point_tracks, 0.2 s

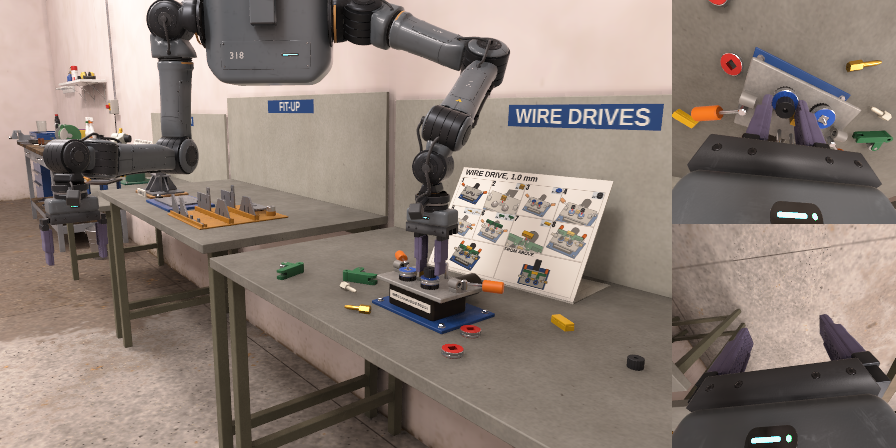R -549 66 1168, 2 98 17, -78 12 -62, 94. L 195 88 1137, 1 98 21, -76 -13 64, 33. Base. Camera 442, -1 -98 -21
0: (70.5, 197.9, 1.147)
1: (104.0, 250.0, 1.203)
2: (46.5, 258.4, 1.133)
10: (431.2, 208.7, 1.112)
11: (418.6, 263.5, 1.155)
12: (441.0, 268.1, 1.120)
base: (0.000, 0.000, 0.000)

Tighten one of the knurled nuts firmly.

10: (431.2, 208.7, 1.113)
11: (416.7, 265.1, 1.144)
12: (442.8, 266.6, 1.131)
